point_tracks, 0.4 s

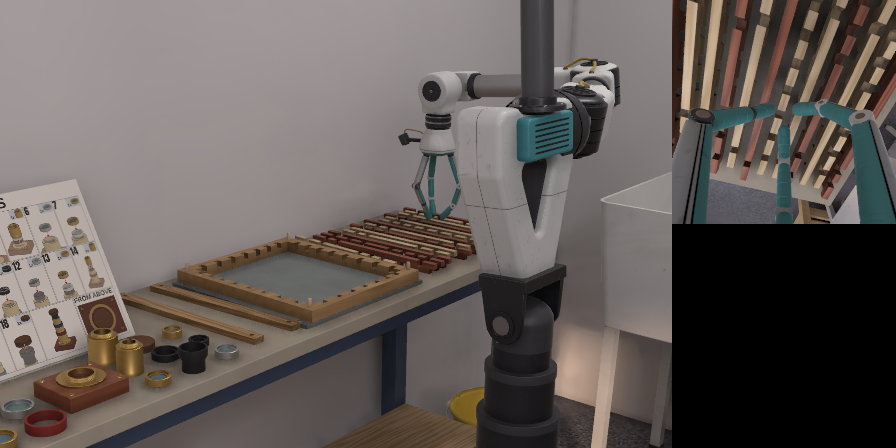R 231 -24 2472, -1 96 26, 80 -15 58, 23, tips 0 -18 200, 15 9 200, -16 9 199. Base. Camera 689, 0 -97 -26
0: (435.7, 162.2, 2.441)
1: (427.0, 213.9, 2.460)
2: (440.7, 211.2, 2.485)
3: (0.000, -0.018, 0.200)
4: (0.015, 0.009, 0.200)
5: (-0.016, 0.009, 0.199)
base: (0.000, 0.000, 0.000)

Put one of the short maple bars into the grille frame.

0: (433.0, 168.5, 2.449)
1: (426.0, 220.4, 2.465)
2: (436.8, 216.8, 2.496)
4: (0.016, 0.009, 0.200)
5: (-0.015, 0.009, 0.200)
